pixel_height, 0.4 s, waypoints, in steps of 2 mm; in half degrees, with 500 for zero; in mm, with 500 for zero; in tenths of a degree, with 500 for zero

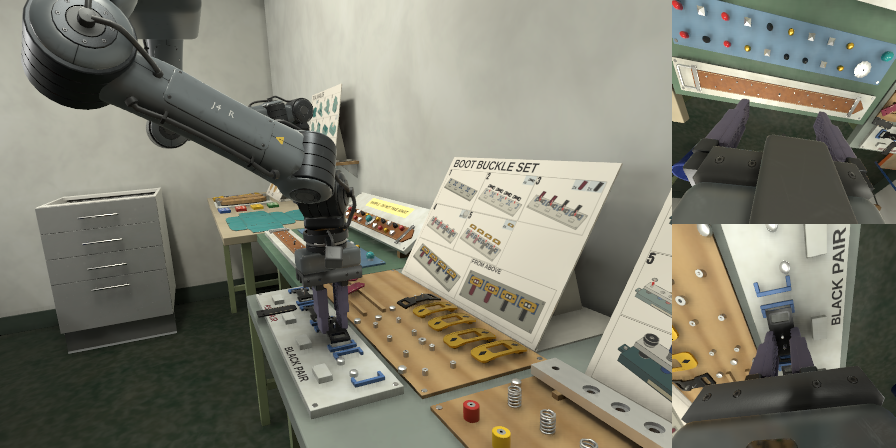R -26 290 649, 0 100 0, -95 0 -32, 21. L -103 128 1283, 0 100 0, 33 0 -94, 94. Base. Camera 1130, -1 20 98, 100 7 0

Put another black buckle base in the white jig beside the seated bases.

R333324417500500500491 B500500500
